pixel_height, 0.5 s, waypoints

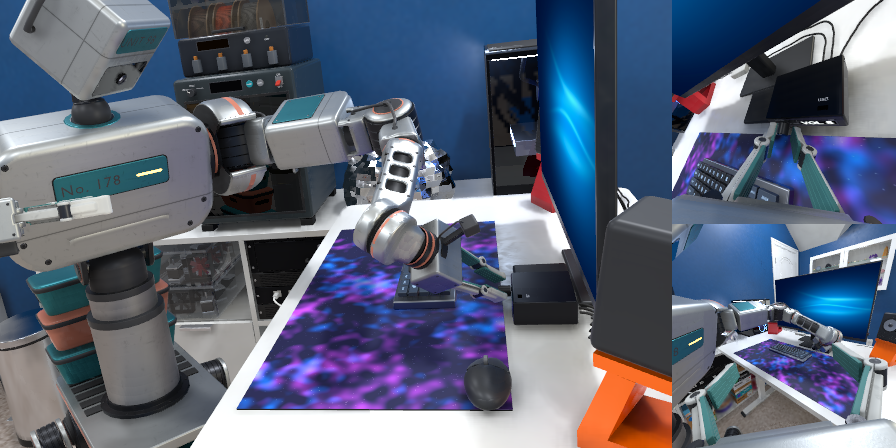R -383 216 964, 87 7 49, 50 -17 -85, 144. L 217 463 1058, 69 59 42, -14 68 -72, 25. Camera 504, -4 29 96, 99 12 0

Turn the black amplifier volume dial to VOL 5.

R101203288 L465253107465508495541
